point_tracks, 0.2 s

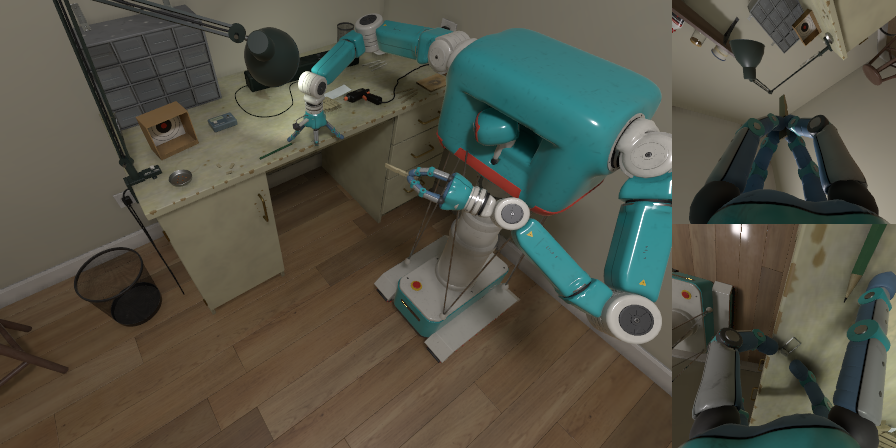R -71 -299 1275, 1 63 78, -9 -77 63, 22, tips 0 -18 111, 95 0 110, 0 18 111, -92 0 112. L 173 -105 798, -89 -39 23, -3 56 83, 4, tips 0 8 123, 5 0 122, 0 -9 123, -5 0 123. Camera 1540, 1 -64 -77
0: (313.4, 110.3, 1.182)
1: (315.6, 143.3, 1.262)
2: (315.0, 136.0, 1.288)
3: (0.000, -0.018, 0.111)
4: (0.095, 0.000, 0.110)
5: (0.000, 0.018, 0.111)
6: (-0.092, 0.000, 0.112)
10: (464.4, 196.1, 0.770)
11: (411.2, 179.7, 0.808)
12: (413.4, 172.7, 0.788)
13: (0.000, 0.008, 0.123)
14: (0.005, 0.000, 0.122)
15: (0.000, -0.009, 0.123)
16: (-0.005, 0.000, 0.123)

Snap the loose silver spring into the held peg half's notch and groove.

0: (313.5, 110.5, 1.182)
1: (315.6, 143.0, 1.264)
2: (315.1, 136.6, 1.287)
3: (0.000, -0.013, 0.111)
4: (0.096, 0.000, 0.108)
5: (0.000, 0.013, 0.111)
6: (-0.096, 0.000, 0.109)
10: (464.4, 196.1, 0.770)
11: (411.3, 179.1, 0.806)
12: (413.2, 173.2, 0.789)
13: (-0.001, -0.015, 0.106)
14: (-0.025, -0.005, 0.095)
15: (-0.003, 0.028, 0.089)
16: (0.030, -0.004, 0.089)
